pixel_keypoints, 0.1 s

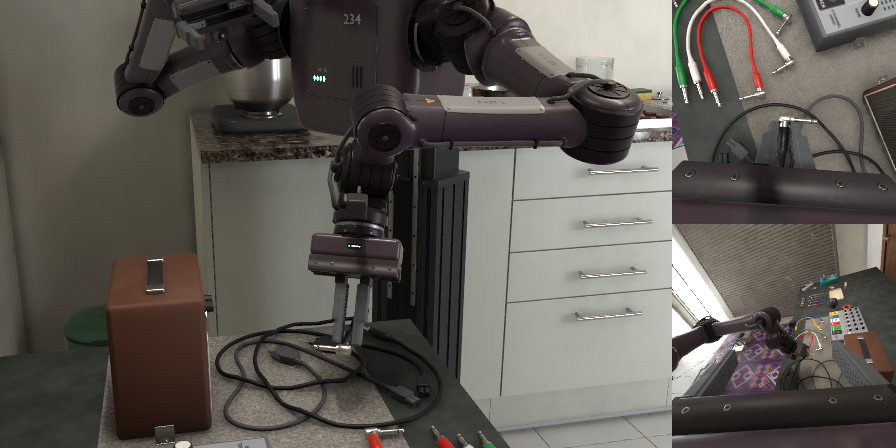R -148 -287 1168, 47 49 -73, -88 36 -32, 110. L 15 136 973, -11 97 -20, -98 -8 18, 12. Camera 505, 0 -96 -28

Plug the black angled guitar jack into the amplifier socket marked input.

R371174500439191500359228500 L509510495493652497510654500
